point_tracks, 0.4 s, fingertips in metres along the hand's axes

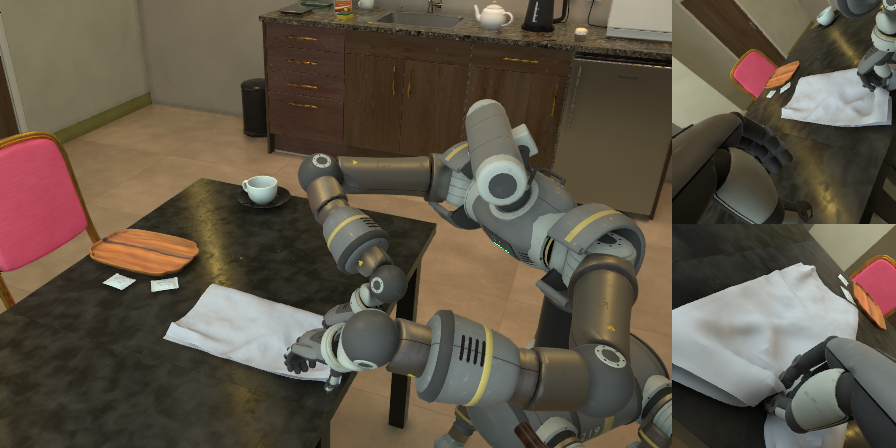R 2 258 1314, -2 88 48, -94 -17 28, 0, tips 17 37 103, 18 51 104, 4 37 104, -11 42 102, -23 43 92. L -26 230 963, -12 80 59, 60 53 -60, 36, tips 13 -15 104, 18 -64 105, 3 -64 105, -11 -64 102, -23 -66 91. Camera 865, 1 -88 -48
0: (337.3, 299.7, 1.256)
1: (340.7, 347.7, 1.311)
2: (331.7, 345.5, 1.317)
3 thumb: (0.017, 0.037, 0.103)
4 index: (0.018, 0.051, 0.104)
5 middle: (0.004, 0.037, 0.104)
6 ring: (-0.011, 0.042, 0.102)
7 little: (-0.023, 0.043, 0.092)
10: (327.3, 317.6, 0.893)
11: (329.1, 385.9, 0.946)
12: (307.8, 361.0, 0.980)
13 thumb: (0.013, -0.015, 0.104)
14 index: (0.018, -0.064, 0.105)
15 middle: (0.003, -0.064, 0.105)
16 ring: (-0.011, -0.064, 0.102)
17 little: (-0.023, -0.066, 0.091)

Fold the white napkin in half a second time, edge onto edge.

0: (337.0, 301.5, 1.258)
1: (340.6, 349.2, 1.314)
2: (331.6, 347.0, 1.319)
3 thumb: (0.017, 0.065, 0.088)
4 index: (0.017, 0.039, 0.100)
5 middle: (0.004, 0.029, 0.100)
6 ring: (-0.011, 0.041, 0.102)
10: (326.8, 318.3, 0.893)
11: (328.7, 386.5, 0.946)
12: (307.4, 361.6, 0.980)
14 index: (0.018, -0.064, 0.106)
15 middle: (0.003, -0.064, 0.106)
17 little: (-0.023, -0.065, 0.092)
